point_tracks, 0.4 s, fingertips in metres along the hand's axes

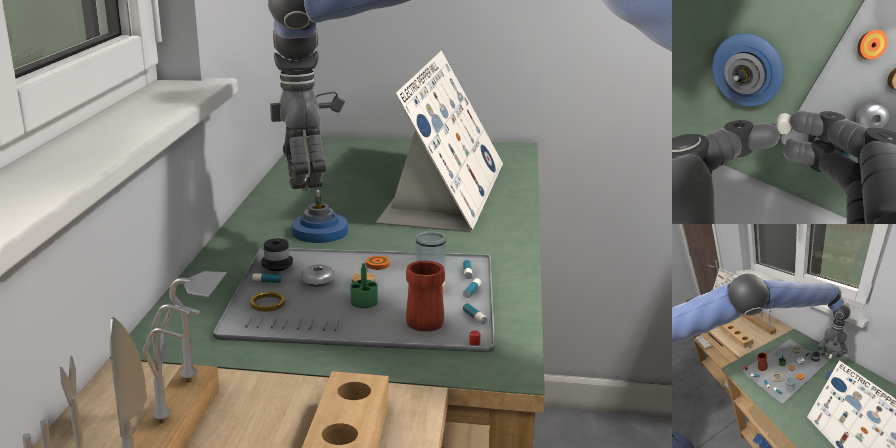R -63 -73 1591, 3 94 34, 28 32 -90, 6, tips 0 -16 159, 15 15 161, -15 11 159. Base. Camera 647, -3 -93 -37
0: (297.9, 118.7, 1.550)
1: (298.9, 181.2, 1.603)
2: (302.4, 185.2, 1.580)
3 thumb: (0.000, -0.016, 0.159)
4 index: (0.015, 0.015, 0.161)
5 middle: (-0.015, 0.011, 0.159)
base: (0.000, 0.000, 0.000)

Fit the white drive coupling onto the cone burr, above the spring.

0: (309.5, 109.3, 1.608)
1: (311.1, 170.2, 1.659)
2: (313.6, 173.1, 1.640)
3 thumb: (0.000, -0.014, 0.158)
4 index: (0.015, 0.010, 0.159)
